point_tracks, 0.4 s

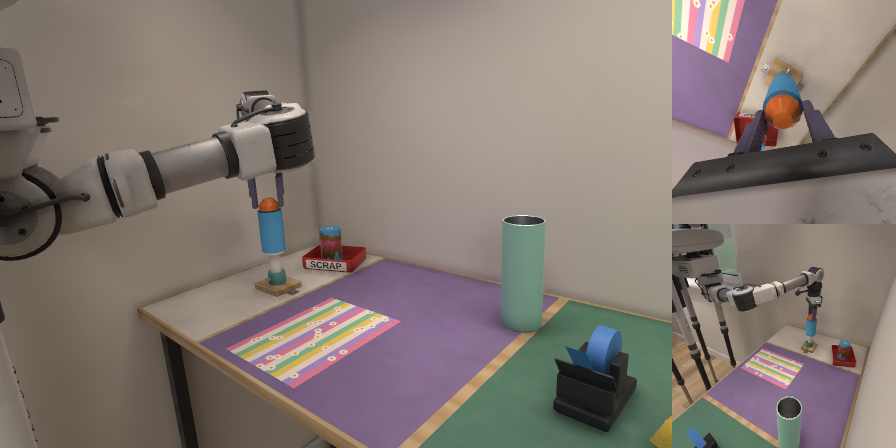R -163 -51 1086, 7 96 25, -100 5 8, 51. Base. Camera 1232, -7 -96 -25
0: (261.1, 150.9, 1.055)
1: (281.5, 200.6, 1.083)
2: (252.3, 202.3, 1.088)
base: (0.000, 0.000, 0.000)

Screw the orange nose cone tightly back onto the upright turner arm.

0: (261.1, 151.0, 1.055)
1: (278.6, 200.8, 1.083)
2: (255.5, 202.2, 1.088)
